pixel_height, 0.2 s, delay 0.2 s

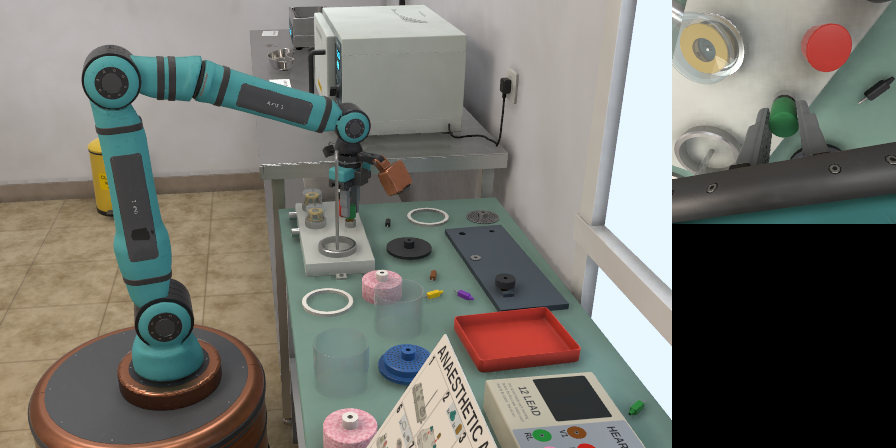R 28 769 1786, 0 100 0, 62 0 78, 26. Base. Camera 849, 0 41 91, 100 1 0

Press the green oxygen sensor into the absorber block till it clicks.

R349213067500500500492 B500500500
